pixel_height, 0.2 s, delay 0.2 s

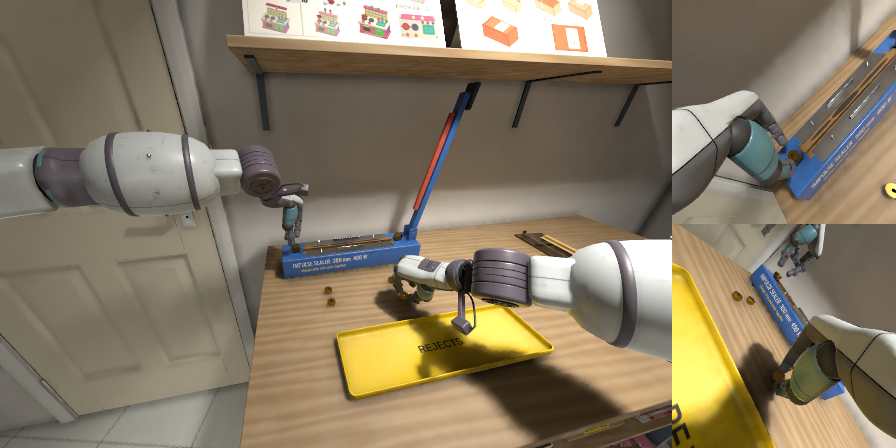R 185 421 454, 2 91 41, -68 -29 67, 4, tips 21 40 153, 24 75 155, 9 54 81. L -127 328 593, 1 100 1, -13 2 -99, 14, tips 21 -34 153, 23 -82 155, 9 -54 93. Base. Head 14 26. Camera 453, 0 44 90, 100 0 0

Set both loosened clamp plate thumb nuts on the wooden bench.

R404290034490520522496t501510497i501489497m500502497 L293235125t500500500i500500500m500500500 B500500500
